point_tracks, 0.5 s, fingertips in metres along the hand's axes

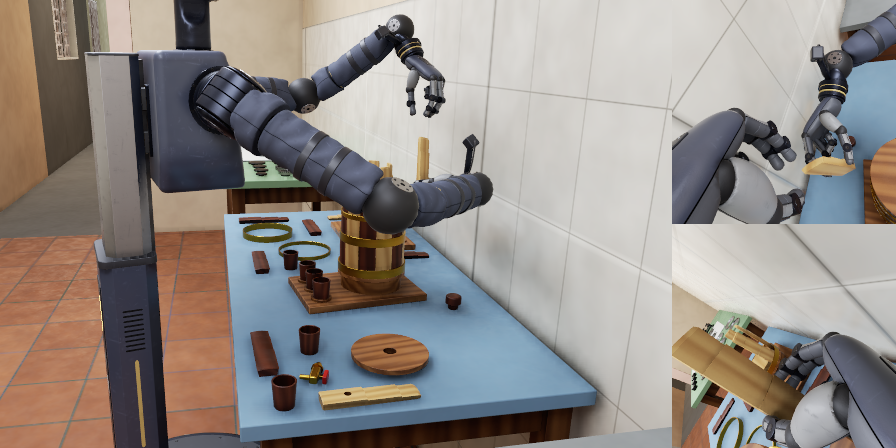R 214 -96 1442, -74 -6 67, 67 1 74, 32, tips 15 24 124, 24 72 125, 6 71 125, -10 42 56, -22 42 51. L 207 -276 1460, -12 98 16, -76 -20 61, 27, tips 15 -26 124, 24 -68 125, 6 -68 125, -10 -41 66, -21 -39 60. Base. Camera 559, 2 -96 -27
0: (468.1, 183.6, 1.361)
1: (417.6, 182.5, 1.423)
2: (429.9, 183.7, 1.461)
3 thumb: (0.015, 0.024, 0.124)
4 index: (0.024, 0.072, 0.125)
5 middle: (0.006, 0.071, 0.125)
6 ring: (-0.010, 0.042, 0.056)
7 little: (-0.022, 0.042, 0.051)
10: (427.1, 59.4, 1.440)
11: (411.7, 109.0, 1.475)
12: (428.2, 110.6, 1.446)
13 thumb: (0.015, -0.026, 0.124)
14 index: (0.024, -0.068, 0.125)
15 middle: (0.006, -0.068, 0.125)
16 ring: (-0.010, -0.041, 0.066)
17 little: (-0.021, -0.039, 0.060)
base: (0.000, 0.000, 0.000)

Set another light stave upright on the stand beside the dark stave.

0: (459.7, 179.8, 1.390)
1: (411.8, 172.2, 1.449)
2: (419.9, 172.6, 1.478)
3 thumb: (0.016, 0.045, 0.118)
4 index: (0.023, 0.061, 0.123)
5 middle: (0.006, 0.060, 0.121)
6 ring: (-0.011, 0.042, 0.056)
7 little: (-0.021, 0.041, 0.051)
10: (428.1, 62.9, 1.431)
11: (412.3, 112.7, 1.463)
12: (428.9, 114.3, 1.435)
15 middle: (0.005, -0.067, 0.125)
base: (0.000, 0.000, -0.001)
